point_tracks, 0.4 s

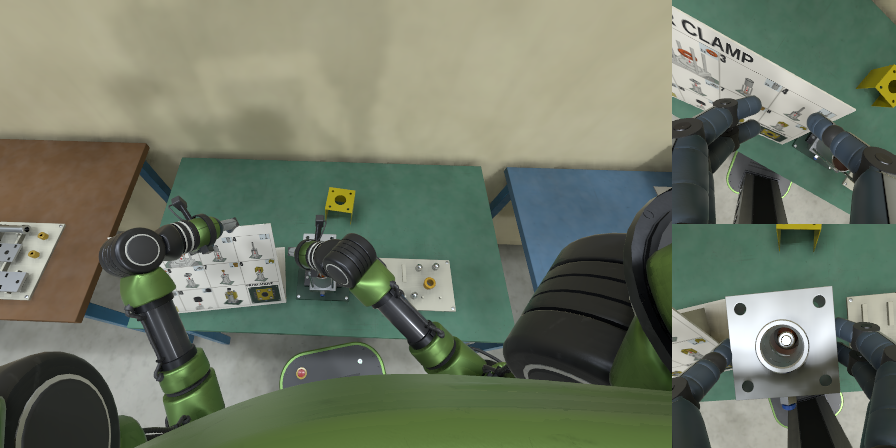R -42 68 782, 2 3 100, 100 3 -2, 77, tips 0 -48 145, 12 46 147, -12 46 147. L -275 26 726, -6 6 100, 88 -47 8, 39, tips 0 29 146, 12 -27 146, -12 -28 146. Base. Camera 1001, 0 -45 -89
0: (314.2, 253.7, 0.662)
1: (298.9, 249.5, 0.783)
2: (337.6, 250.9, 0.781)
3: (0.000, -0.048, 0.145)
4: (0.012, 0.046, 0.147)
5: (-0.012, 0.046, 0.147)
10: (197.1, 232.8, 0.606)
11: (228.4, 228.1, 0.728)
12: (205.3, 240.2, 0.723)
13: (0.000, 0.029, 0.146)
14: (0.012, -0.027, 0.146)
15: (-0.012, -0.028, 0.146)
base: (0.000, 0.000, 0.000)

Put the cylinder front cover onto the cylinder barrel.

0: (315.8, 261.5, 0.702)
1: (303.9, 256.5, 0.823)
2: (335.1, 257.6, 0.821)
3: (0.000, -0.013, 0.138)
4: (0.012, 0.017, 0.143)
5: (-0.012, 0.017, 0.143)
10: (197.1, 232.9, 0.606)
11: (228.5, 228.1, 0.728)
12: (205.2, 240.3, 0.723)
15: (-0.012, -0.029, 0.147)
